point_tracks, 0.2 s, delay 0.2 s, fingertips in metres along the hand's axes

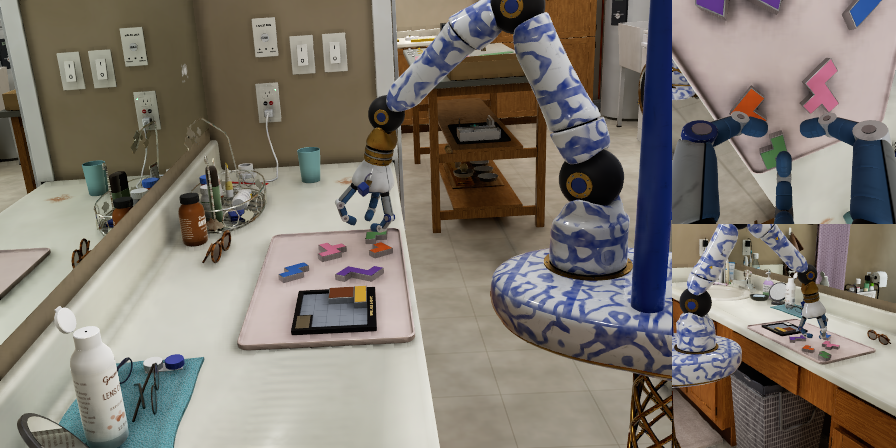R 62 2 1591, -16 90 41, -67 -40 62, 39, tips 0 -28 133, 24 14 133, -24 14 132. Base. Camera 591, -7 -94 -33
0: (373.7, 172.7, 1.542)
1: (373.3, 229.6, 1.573)
2: (354.2, 218.5, 1.610)
3 thumb: (0.000, -0.028, 0.133)
4 index: (0.024, 0.014, 0.133)
5 middle: (-0.024, 0.014, 0.132)
base: (0.000, 0.000, 0.000)

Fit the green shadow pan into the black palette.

0: (368.2, 174.2, 1.590)
1: (377.7, 229.1, 1.615)
2: (357.5, 222.3, 1.653)
3 thumb: (0.000, -0.028, 0.132)
4 index: (0.024, 0.015, 0.133)
5 middle: (-0.024, 0.015, 0.132)
